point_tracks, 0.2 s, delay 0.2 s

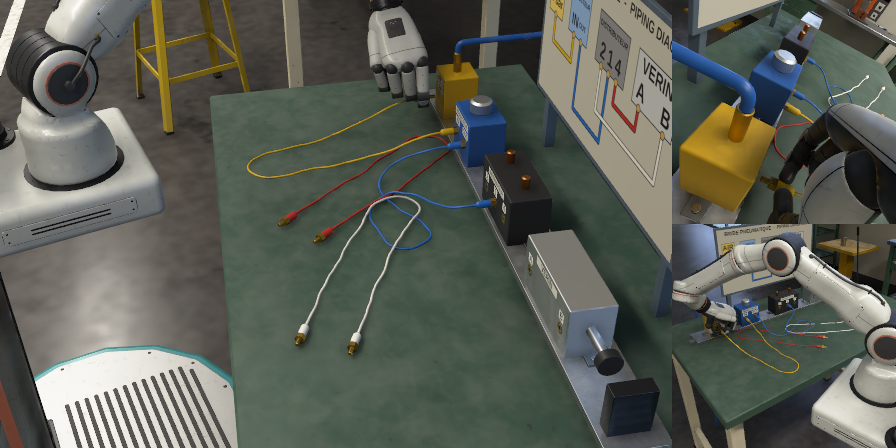R 168 -244 1858, 22 78 59, 11 58 -81, 0, tips 24 52 154, 27 79 156, 9 64 89, -15 61 80, -31 60 72. Base. Camera 1778, -4 -81 -58
0: (408.4, 48.6, 1.787)
1: (417.5, 99.4, 1.866)
2: (419.3, 104.1, 1.849)
3: (0.024, 0.052, 0.154)
4: (0.027, 0.079, 0.156)
5: (0.009, 0.064, 0.089)
6: (-0.015, 0.061, 0.080)
7: (-0.031, 0.060, 0.072)
base: (0.000, 0.000, 0.000)

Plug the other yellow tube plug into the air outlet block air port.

0: (409.4, 48.0, 1.788)
1: (418.4, 99.0, 1.866)
2: (420.1, 103.8, 1.849)
3: (0.025, 0.060, 0.151)
4: (0.028, 0.070, 0.152)
5: (0.009, 0.063, 0.089)
6: (-0.015, 0.061, 0.079)
7: (-0.031, 0.059, 0.072)
